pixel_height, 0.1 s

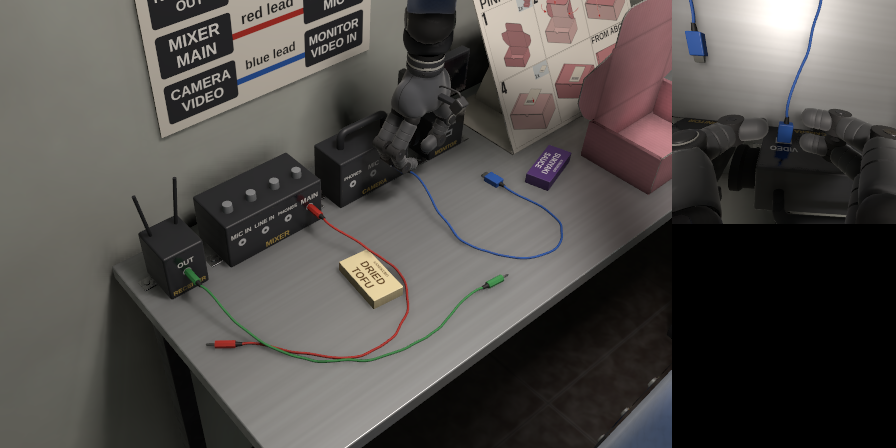R 136 824 1062, -2 100 0, -74 -1 -68, 34, tips 0 -28 158, 15 27 160, -15 29 160. Base. Camera 903, 0 68 73, 100 0 0

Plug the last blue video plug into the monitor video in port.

R441154089514500506499t500500500i500500500m500499500 B500500500
